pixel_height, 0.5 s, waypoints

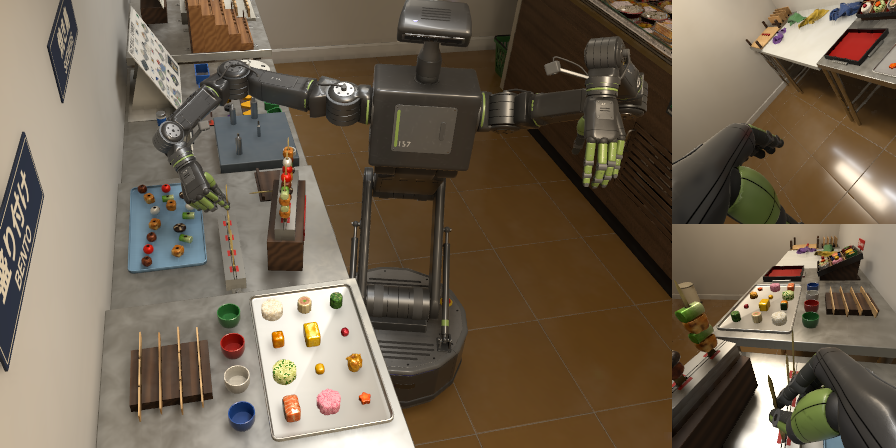R -249 1018 1326, 63 77 6, 9 0 -100, 0, tips 15 37 125, 17 51 125, 6 44 69, -10 41 62, -22 40 56. L 532 729 1118, 0 100 0, 6 0 100, 96, tips 15 12 123, 21 -106 124, 4 -106 125, -13 -107 122, -28 -104 102. Base. Camera 1161, 2 63 78, 100 -3 0

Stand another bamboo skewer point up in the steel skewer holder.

R225209130500500500500t501506498i500500499m500500501r501500501l500499500 L582164431500500500500 B500500500
